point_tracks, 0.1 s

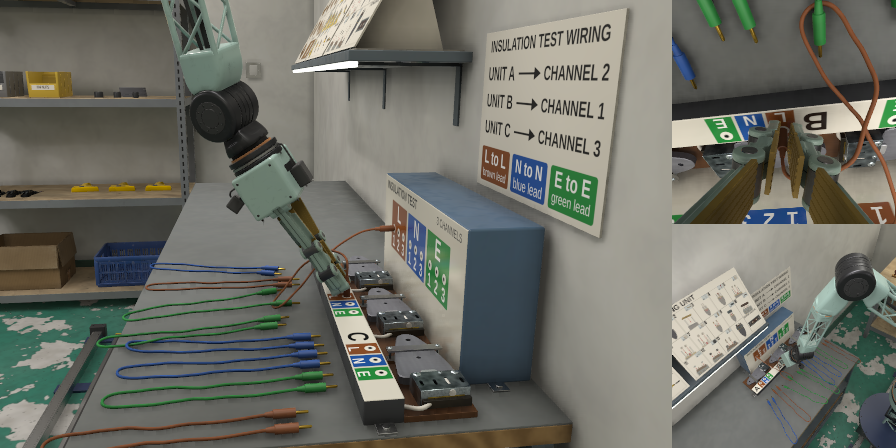R -1 95 1020, 53 82 22, 11 -32 94, 11. Base. Camera 404, 1 -97 -24
0: (297.3, 220.8, 0.993)
1: (333.8, 281.2, 1.005)
2: (335.6, 274.0, 1.034)
base: (0.000, 0.000, 0.000)

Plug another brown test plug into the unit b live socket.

0: (296.5, 220.2, 0.993)
1: (333.8, 279.1, 1.010)
2: (335.0, 274.3, 1.029)
